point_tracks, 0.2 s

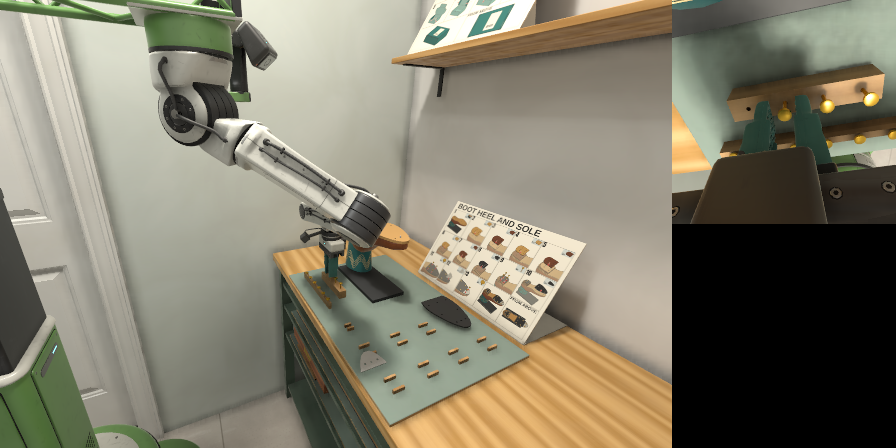R -17 158 1026, -2 94 35, 44 32 -84, 21. Base. Camera 1365, 2 -94 -35
0: (330.5, 237.3, 0.984)
1: (327.4, 267.5, 1.043)
2: (332.6, 273.0, 1.009)
base: (0.000, 0.000, 0.000)

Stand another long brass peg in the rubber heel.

0: (330.4, 237.3, 0.985)
1: (328.3, 268.5, 1.037)
2: (331.6, 272.0, 1.015)
